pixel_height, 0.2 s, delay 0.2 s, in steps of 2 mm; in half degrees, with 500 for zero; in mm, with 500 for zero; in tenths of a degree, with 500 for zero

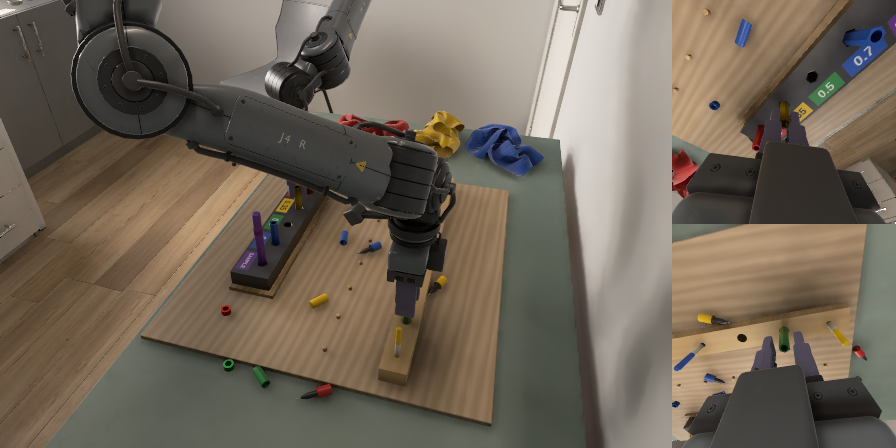R 99 547 557, 1 100 0, -30 0 -95, 27. L -84 537 861, 0 100 2, -97 0 -22, 12. Base. Camera 1426, -1 59 81, 100 1 0

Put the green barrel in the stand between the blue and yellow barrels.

R406300439500500500473 L296188443500500500515
